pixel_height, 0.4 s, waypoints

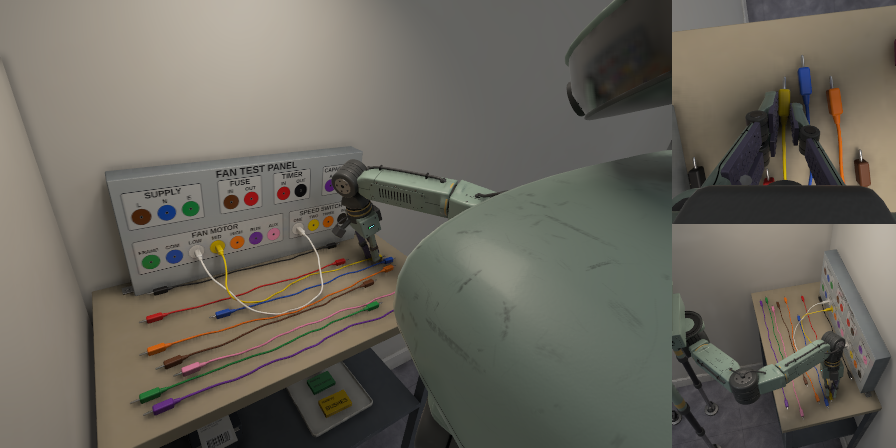R 136 504 816, 34 93 16, 43 0 -90, 12. Base. Camera 529, 3 46 89, 100 -7 0

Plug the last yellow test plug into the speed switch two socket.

R367242057500475500488 B500500500
